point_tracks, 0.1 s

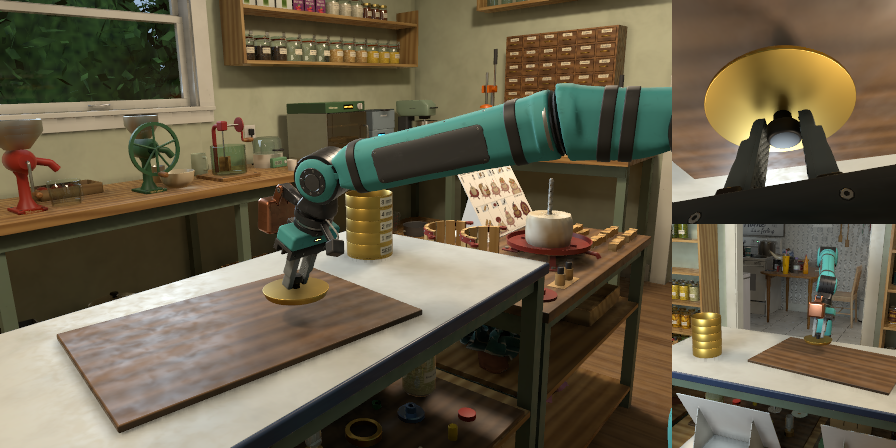R -76 104 1008, -26 83 49, -70 19 -69, 27. Camera 1283, -4 -97 -23
0: (309.8, 225.1, 0.949)
1: (304.0, 274.9, 1.024)
2: (285.3, 281.3, 0.992)

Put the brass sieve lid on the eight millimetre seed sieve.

0: (322.2, 199.9, 1.002)
1: (315.2, 249.3, 1.075)
2: (301.0, 253.3, 1.051)
